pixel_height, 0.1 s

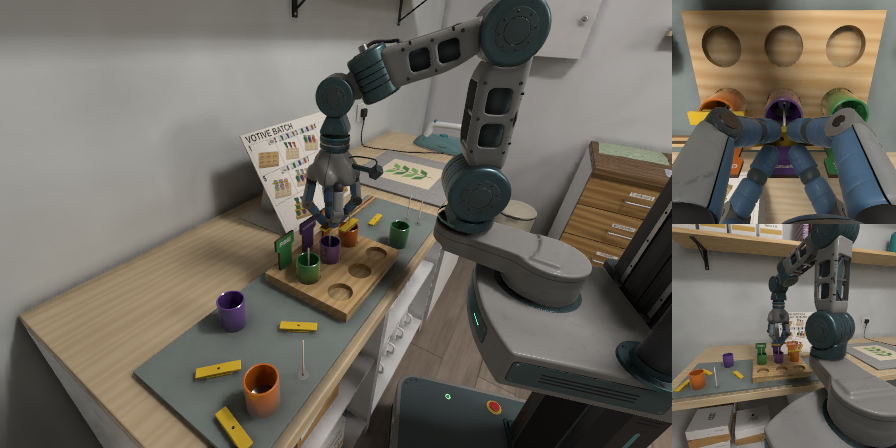R 7 367 634, 0 100 0, -98 0 -22, 17, tips 0 -17 155, 17 0 156, 0 19 156, -20 0 155. Camera 520, 2 52 86, 100 -5 0

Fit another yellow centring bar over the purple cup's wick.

R330219146500500500485t500504498i489500495m500488494r509500496
